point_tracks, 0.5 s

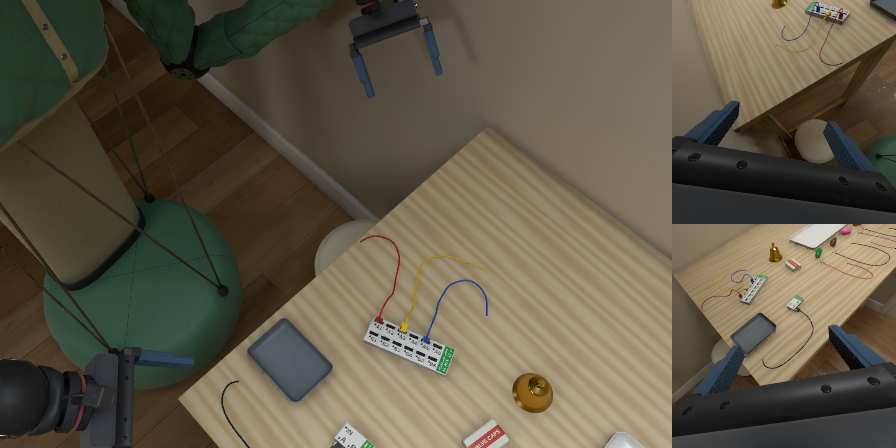R -196 236 846, 82 20 54, 13 85 -52, 110. L 114 -246 1121, 34 90 28, -92 26 28, 110. Camera 1025, -2 -48 -88
0: (87.0, 402.0, 0.782)
1: (182.0, 358.8, 0.880)
2: (183.3, 459.3, 0.813)
10: (379.8, 8.3, 1.088)
11: (366.3, 90.3, 1.139)
12: (439.2, 65.8, 1.103)

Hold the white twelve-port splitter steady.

0: (104.6, 400.6, 0.787)
1: (193.5, 355.4, 0.887)
2: (202.3, 449.6, 0.824)
10: (383.9, 22.2, 1.081)
11: (370.8, 102.5, 1.127)
12: (436.1, 84.3, 1.095)
